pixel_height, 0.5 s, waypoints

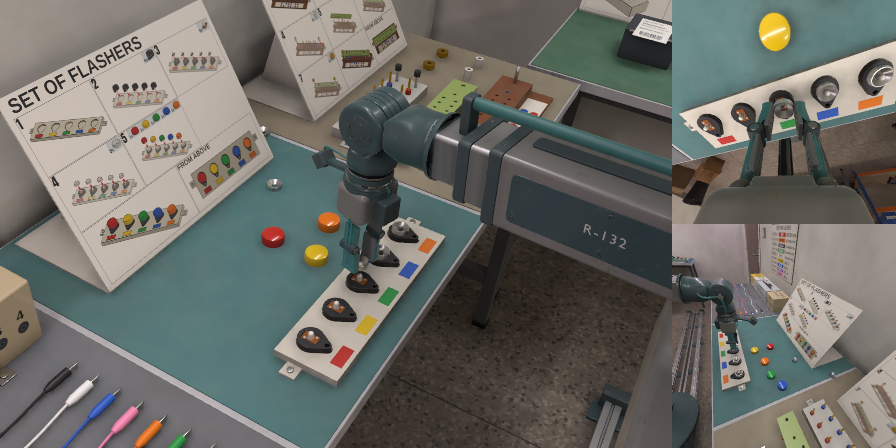R 82 710 799, 0 100 1, 72 -1 69, 26. Camera 771, 4 63 77, 100 -6 0

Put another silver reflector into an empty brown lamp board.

R360262054499498500489
